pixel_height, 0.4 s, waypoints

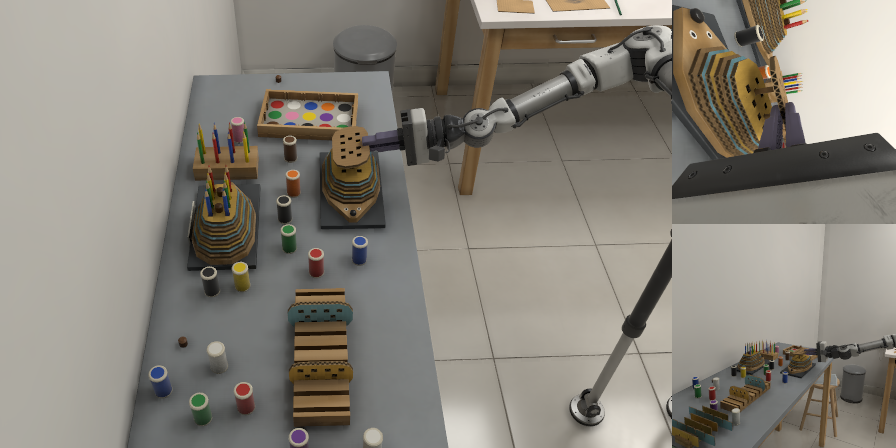R 67 919 1111, -99 17 -2, -17 -99 -1, 6. Base. Camera 1032, 0 72 69, 100 0 0

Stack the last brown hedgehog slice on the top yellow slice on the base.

R367146105500500500501 B500500500
